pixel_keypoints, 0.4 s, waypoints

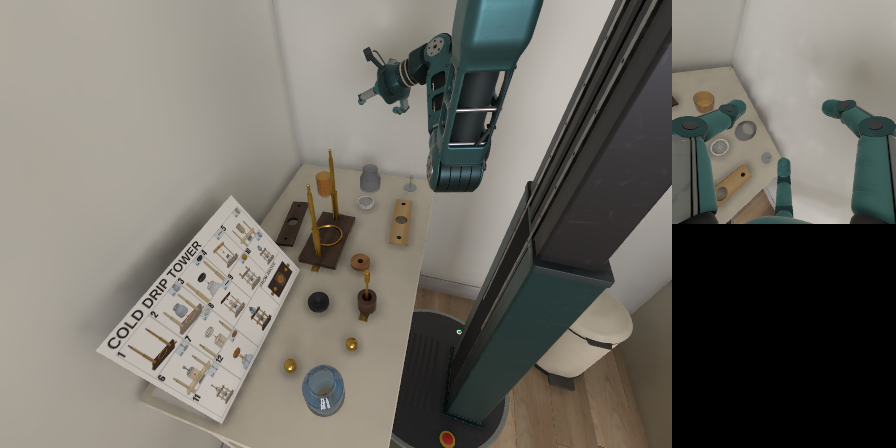R 128 -364 882, -14 -14 98, 94 -34 8, 100, tips 0 -58 153, 50 29 153, -50 29 153. Base. Camera 1474, -7 -71 -70

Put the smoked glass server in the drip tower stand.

R545345660518369645554343637t500500500i500500500m500500500 B500500500
